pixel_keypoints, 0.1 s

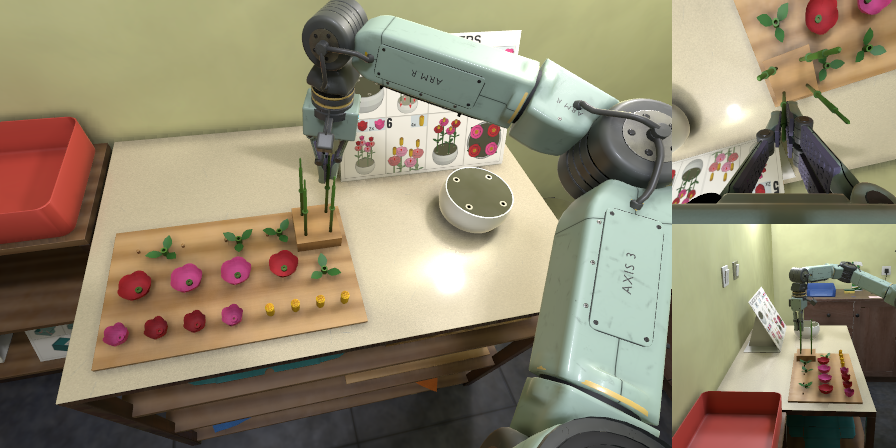R -13 -100 658, -5 58 81, -99 -13 3, 5. Base. Camera 629, 6 -58 -81

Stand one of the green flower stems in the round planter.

R495335496497417496487415496
